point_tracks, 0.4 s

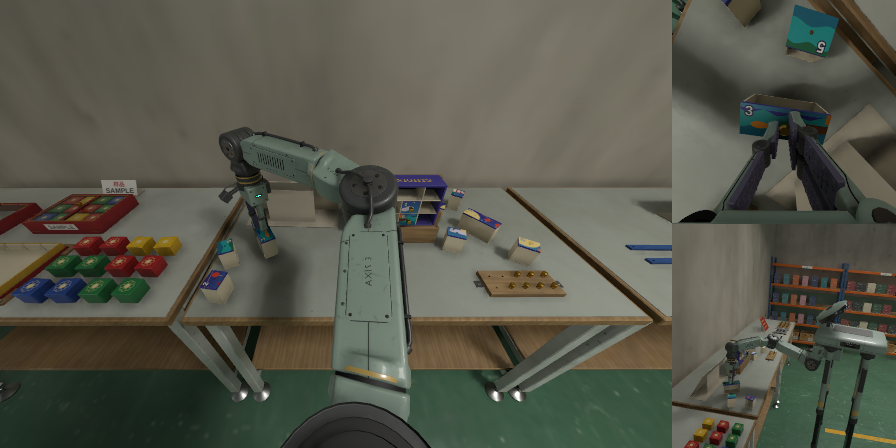R -231 -2 696, 0 78 63, -63 -49 60, 11. Base. Head 11 39. Camera 560, 0 -78 -63
0: (251.3, 188.7, 0.620)
1: (262.7, 224.9, 0.686)
2: (258.3, 220.0, 0.705)
base: (0.000, 0.000, 0.000)
head: (0.197, 0.679)

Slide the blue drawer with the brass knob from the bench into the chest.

0: (263.2, 185.7, 0.587)
1: (274.7, 221.1, 0.664)
2: (269.1, 219.4, 0.670)
